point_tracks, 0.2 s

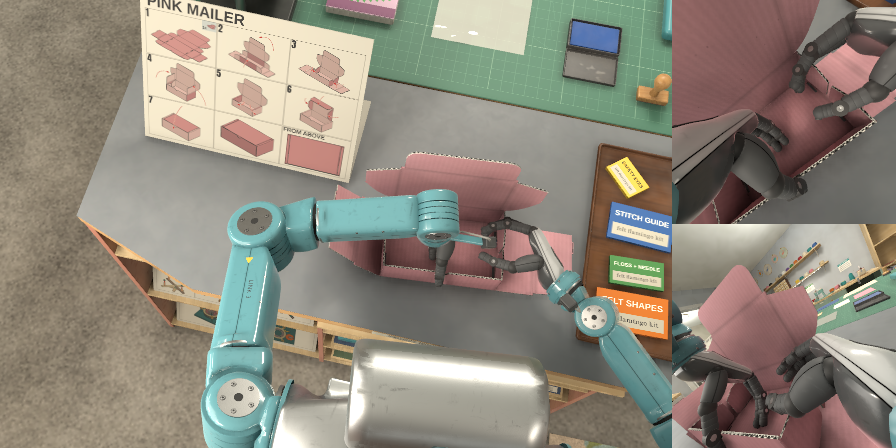R 272 35 1297, -96 -9 28, 17 -95 27, 30, tips 15 24 124, 21 70 125, 4 69 125. L 188 77 1319, 3 79 61, -10 61 -79, 56, tips 15 -11 124, 21 -82 125, 4 -82 125. Base. Camera 1283, 1 -38 -93
0: (556.2, 249.5, 1.264)
1: (485.0, 256.1, 1.290)
2: (488.2, 229.4, 1.304)
3: (0.015, 0.024, 0.124)
4: (0.021, 0.070, 0.125)
5: (0.004, 0.069, 0.125)
10: (441.8, 212.7, 1.246)
11: (438.3, 279.3, 1.289)
12: (437.6, 252.0, 1.349)
13: (0.015, -0.011, 0.124)
14: (0.021, -0.082, 0.125)
15: (0.004, -0.082, 0.125)
base: (0.000, 0.000, 0.000)

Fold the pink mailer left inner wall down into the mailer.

0: (553.9, 250.9, 1.274)
1: (483.3, 257.3, 1.299)
2: (486.4, 230.8, 1.313)
5: (0.002, 0.069, 0.125)
10: (439.6, 214.2, 1.262)
11: (436.4, 284.2, 1.294)
12: (435.5, 251.8, 1.370)
13: (0.014, -0.012, 0.124)
14: (0.022, -0.098, 0.124)
15: (0.005, -0.103, 0.127)
